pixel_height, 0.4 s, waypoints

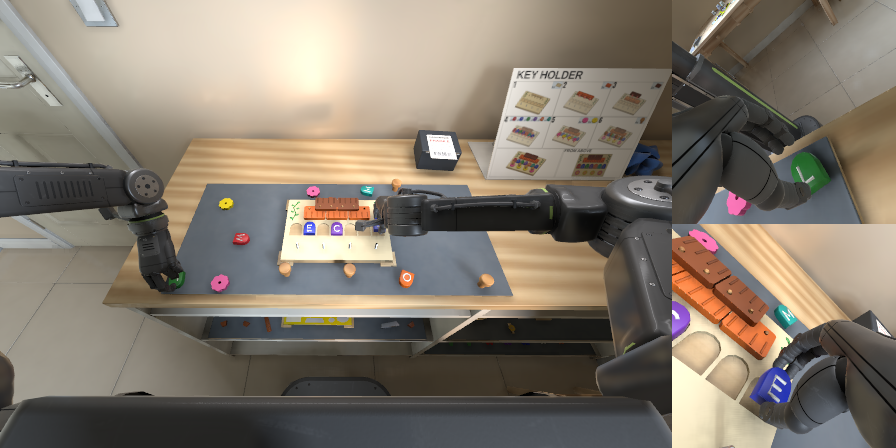R 111 514 375, 0 100 5, 0 -5 100, 31, tips 13 19 104, 20 62 105, 6 62 105, -9 36 47, -18 35 43. L -367 520 237, 0 100 0, -21 0 98, 37, tips 12 -15 105, 20 -64 105, 5 -64 106, -8 -34 56, -18 -33 50. Base. Head 0 54. Camera 566, 0 81 59, 100 0 0

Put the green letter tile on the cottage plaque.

R379224047500495500486t502522493i498488497m499489496r500500500l500500500 L170275039499501500513t500507500i500493500m500493500r500500499l500500500 B500500500
